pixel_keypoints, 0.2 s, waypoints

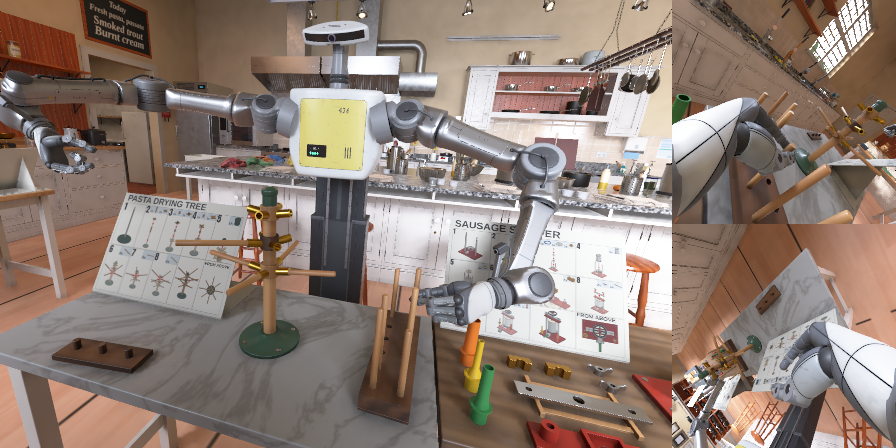R -637 -171 807, 100 9 3, -8 99 -5, 13, tips 15 30 134, 17 71 136, 7 47 80, -11 43 71. L 173 154 659, -88 8 48, 45 -22 87, 0, tips 17 -41 134, 18 -63 135, 7 -47 72, -11 -45 63. Base. Camera 471, 6 -96 -27

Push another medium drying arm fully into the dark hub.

R207394500255393500253407500t500500500i500499500m500500500r500500500 L642607498583601502579609494t501483494i502516494m500500497r500500499
